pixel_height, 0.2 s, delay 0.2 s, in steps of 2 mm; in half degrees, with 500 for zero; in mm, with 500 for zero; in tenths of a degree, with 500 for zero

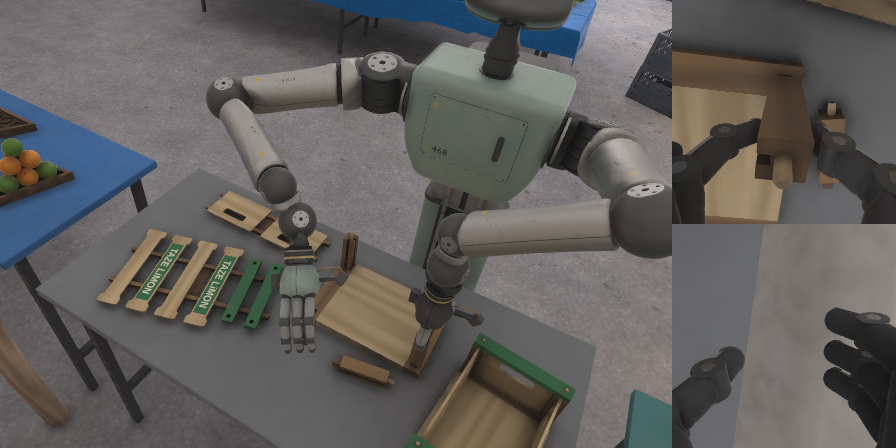R -16 817 523, 9 66 -75, -15 -73 -66, 53, tips 0 -36 144, 23 35 146, 0 35 146, -23 35 146. L 245 889 588, 0 100 0, -47 1 -88, 22, tips 0 21 144, 23 -82 144, 0 -19 146, -23 -79 145. Base. Camera 1827, 4 69 72, 100 -6 0

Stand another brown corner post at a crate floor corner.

R302339505500500500501t500500500i500500500m500501500r500500500 L423339463500500500486t500475489i500500500m500538478r500500500 B500500500
